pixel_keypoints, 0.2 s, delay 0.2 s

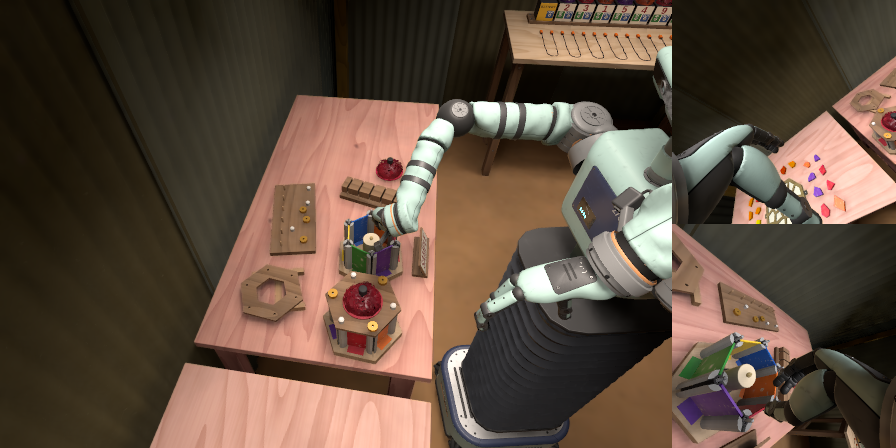R 137 15 1171, 25 49 83, -50 -67 55, 18, tips 13 24 105, 20 55 105, 6 55 105. L 224 109 502, 3 65 76, 100 -5 0, 81, tips 13 10 103, 18 -89 104, 3 -90 105. Base. Camera 1987, -3 -65 -76

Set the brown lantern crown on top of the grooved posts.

R541473499553514499545500499t500501500i500499500m500500500 L727545497731631498647637497 B552484546
